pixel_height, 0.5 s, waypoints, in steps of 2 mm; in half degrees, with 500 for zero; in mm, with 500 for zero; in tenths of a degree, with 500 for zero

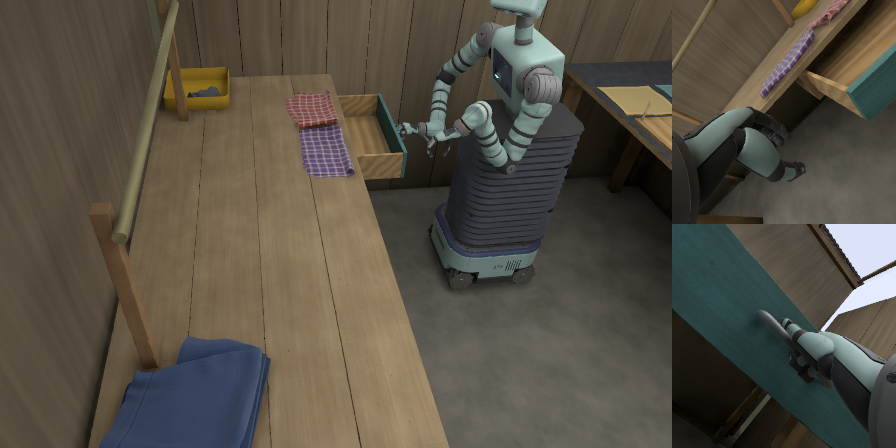R 293 1214 1988, -80 58 -13, -58 -81 -8, 0, tips 54 81 66, 19 41 49, 4 39 47. L 408 1048 1611, -11 99 -1, 98 11 17, 36, tips 13 -15 104, 18 -64 105, 3 -64 105. Base. Camera 1893, 2 66 75, 100 -4 0

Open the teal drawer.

R397137337500500502500t501500500i501502498m500503496 L436153423500500500499t500500500m500499500 B500500500
